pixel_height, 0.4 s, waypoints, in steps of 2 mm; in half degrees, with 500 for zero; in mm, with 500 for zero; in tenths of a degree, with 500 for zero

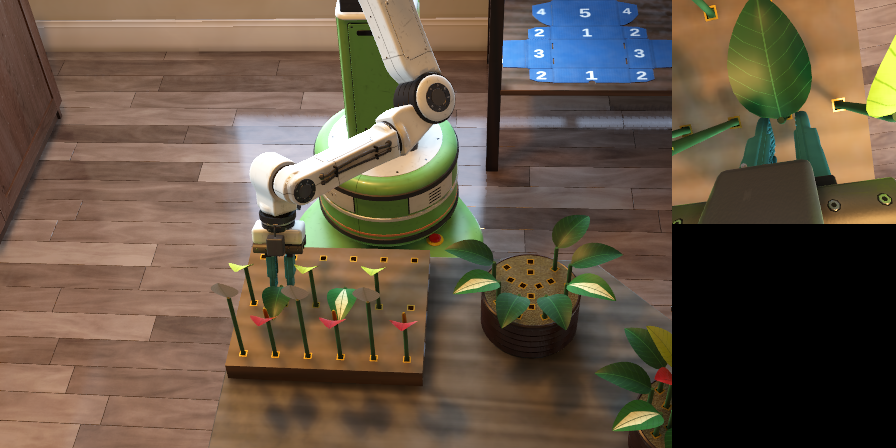R -226 1497 1348, -4 94 -35, -99 0 11, 22. Base. Camera 2351, -6 71 71, 100 8 0

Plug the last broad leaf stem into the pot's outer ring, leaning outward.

R281287421500500500500 B500500500
